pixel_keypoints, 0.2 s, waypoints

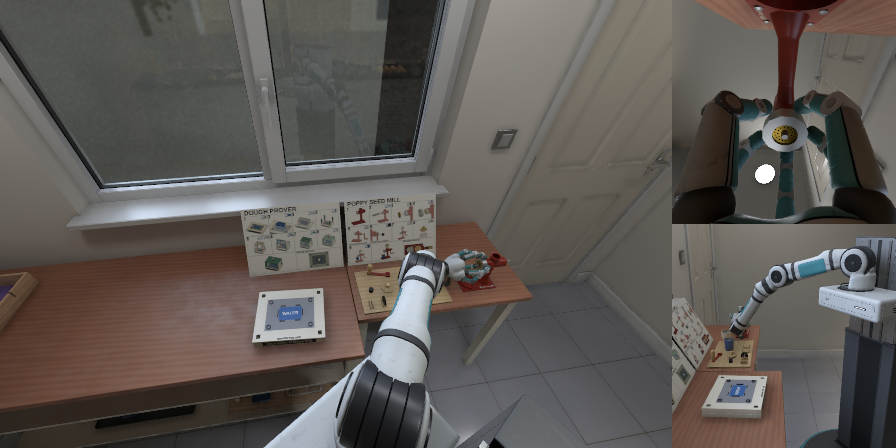R 574 159 1119, 99 -9 11, -9 -99 -6, 54, tips 0 -36 146, 33 -14 146, 25 25 146, -17 30 145, -32 -7 146. Base. Camera 1731, 0 -74 -67

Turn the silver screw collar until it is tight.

R615564500644574500643543499t500495500i506500501m500506500r493503501l493494501 B500500500
